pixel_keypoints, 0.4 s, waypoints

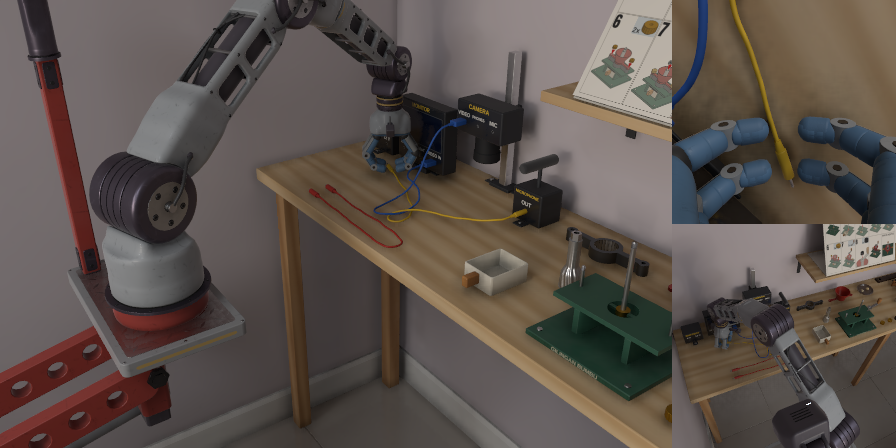R 128 -127 1667, 5 89 45, -100 3 5, 20, tips 18 -18 131, 18 18 131, -18 18 131, -18 -18 131. Base. Camera 655, -3 -89 -45

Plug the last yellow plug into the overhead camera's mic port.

R552353504564425503544427504t500500500i500500500m500500500r500500500 B500500500
